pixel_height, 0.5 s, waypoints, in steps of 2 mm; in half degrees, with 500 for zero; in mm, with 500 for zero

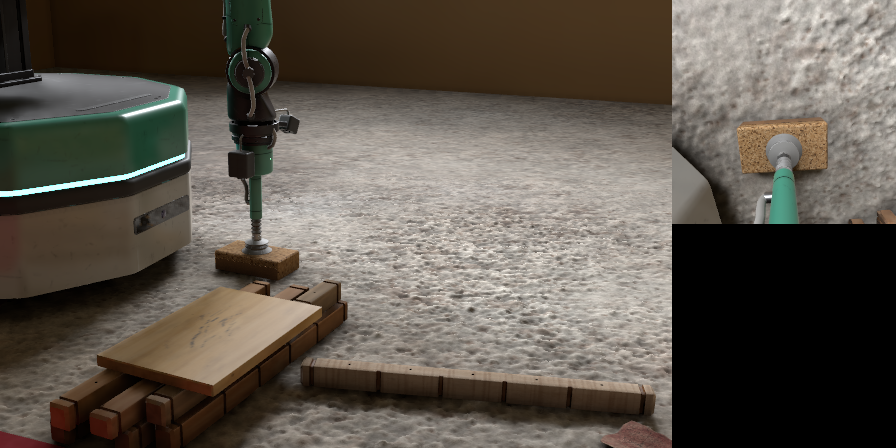R -112 411 1202, 1 100 0, 90 -1 -44, 0. Camera 430, 0 29 96, 100 -1 0

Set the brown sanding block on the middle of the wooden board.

R253202054500500500500
